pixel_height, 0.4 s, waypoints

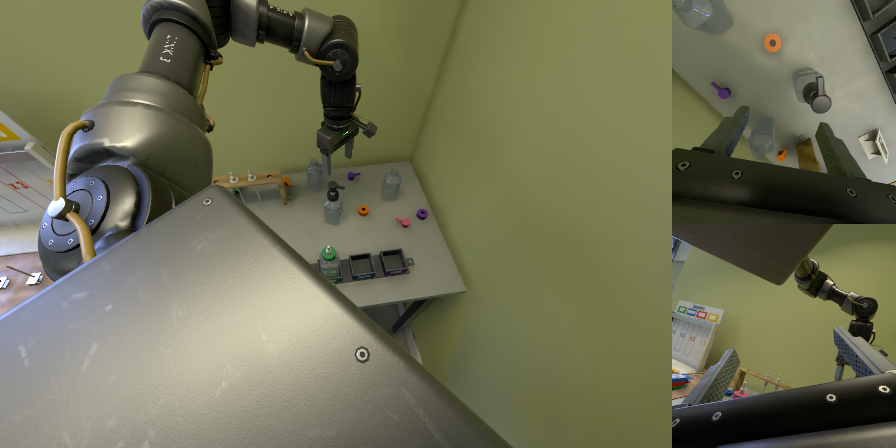R -54 444 123, -53 -50 68, 83 -47 30, 110. L 6 496 539, 0 100 -1, -67 0 -75, 78. Base. Head 43 56. Camera 707, 0 83 55, 100 0 0

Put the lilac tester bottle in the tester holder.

R304306263 L316147190501472501500 E500500
